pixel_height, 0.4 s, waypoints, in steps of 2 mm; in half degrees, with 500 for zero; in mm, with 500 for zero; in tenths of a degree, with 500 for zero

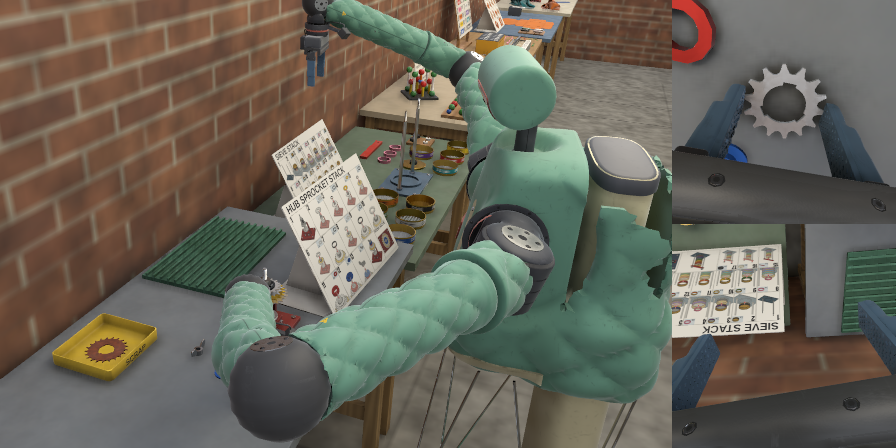R -39 477 1935, 0 100 0, -20 0 -98, 110. L -138 894 1076, 0 100 0, -36 0 -93, 60. Base. Camera 1738, 2 44 90, 100 -4 0

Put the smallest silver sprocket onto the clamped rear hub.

R315076630 L254309484500500500491 B500500500
